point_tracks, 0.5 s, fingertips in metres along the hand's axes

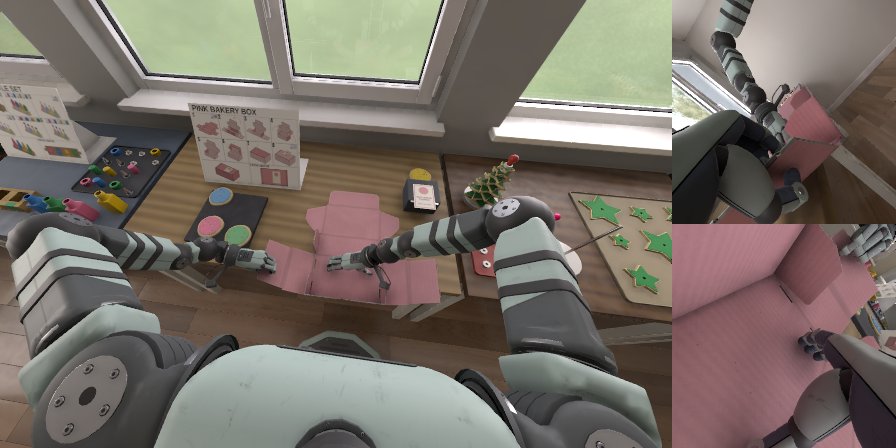R 46 163 765, -2 51 86, -99 -10 4, 81, tips 14 -31 88, 17 110 90, 3 111 91, -11 111 88. L -192 149 690, 54 51 67, -84 22 50, 0, tips 14 -27 90, 17 -40 90, 6 -36 56, -8 -34 51. Base. Head 7 58. Camera 733, 0 -53 -85
0: (351.3, 257.7, 0.661)
1: (363.2, 272.5, 0.763)
2: (333.9, 269.2, 0.767)
3 thumb: (0.014, -0.031, 0.088)
4 index: (0.017, 0.110, 0.090)
5 middle: (0.003, 0.111, 0.091)
6 ring: (-0.011, 0.111, 0.088)
10: (240.8, 255.1, 0.609)
11: (270.5, 271.6, 0.695)
12: (275.0, 270.9, 0.685)
13 thumb: (0.014, -0.027, 0.090)
14 index: (0.017, -0.040, 0.090)
15 middle: (0.006, -0.036, 0.056)
16 ring: (-0.008, -0.034, 0.051)
base: (0.000, 0.000, 0.000)
head: (0.125, 1.013)

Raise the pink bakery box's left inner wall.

0: (350.5, 259.0, 0.670)
1: (364.3, 273.7, 0.768)
2: (335.2, 270.9, 0.777)
3 thumb: (0.014, -0.030, 0.089)
5 middle: (0.002, 0.098, 0.097)
10: (253.9, 247.2, 0.552)
11: (278.0, 266.5, 0.646)
12: (283.8, 266.1, 0.639)
13 thumb: (0.016, -0.044, 0.082)
14 index: (0.020, -0.026, 0.079)
15 middle: (0.006, -0.037, 0.053)
16 ring: (-0.008, -0.035, 0.048)
